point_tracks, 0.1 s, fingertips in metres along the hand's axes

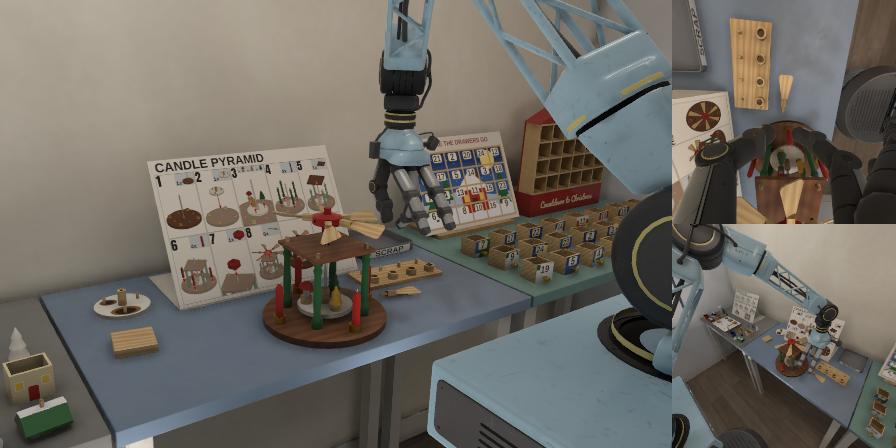R 116 -17 1245, -3 95 30, 54 27 -80, 21, tips 0 -24 176, 30 124 157, 0 21 178, -30 124 157. Camera 534, 3 -95 -30
0: (397.0, 154.7, 1.208)
1: (387.3, 211.7, 1.261)
2: (400.0, 217.0, 1.228)
3 thumb: (0.000, -0.024, 0.176)
4 index: (0.030, 0.124, 0.157)
5 middle: (0.000, 0.021, 0.178)
6 ring: (-0.030, 0.124, 0.157)

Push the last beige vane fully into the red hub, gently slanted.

0: (396.1, 177.7, 1.223)
1: (386.7, 233.1, 1.275)
2: (398.8, 238.9, 1.242)
3 thumb: (0.000, -0.024, 0.175)
5 middle: (0.000, 0.020, 0.178)
